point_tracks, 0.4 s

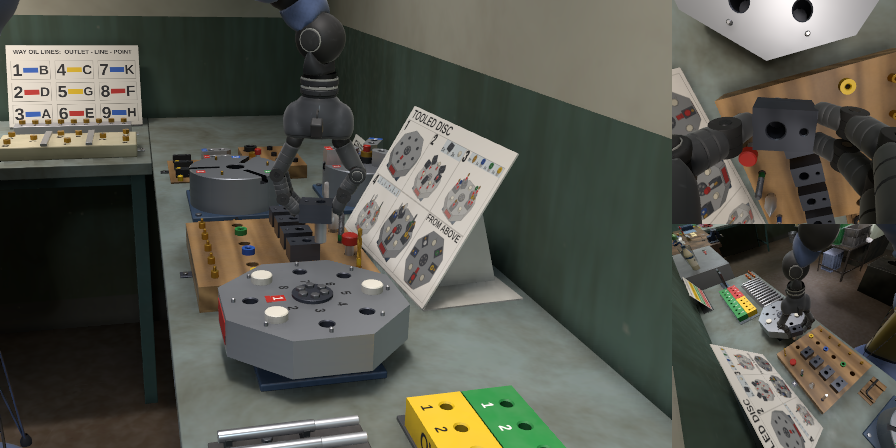R -32 -36 1251, -3 94 34, -100 -6 6, 47, tips 0 -35 176, 15 34 177, -15 34 177. Camera 1356, 3 -94 -33
0: (317.4, 129.3, 1.210)
1: (336.0, 202.0, 1.249)
2: (295.4, 199.8, 1.253)
3: (0.000, -0.035, 0.176)
4: (0.015, 0.034, 0.177)
5: (-0.015, 0.034, 0.177)

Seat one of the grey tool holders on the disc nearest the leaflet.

0: (326.7, 121.6, 1.175)
1: (337.6, 199.2, 1.200)
2: (312.2, 192.4, 1.230)
3: (0.000, 0.001, 0.161)
4: (0.015, 0.005, 0.169)
5: (-0.015, 0.005, 0.169)
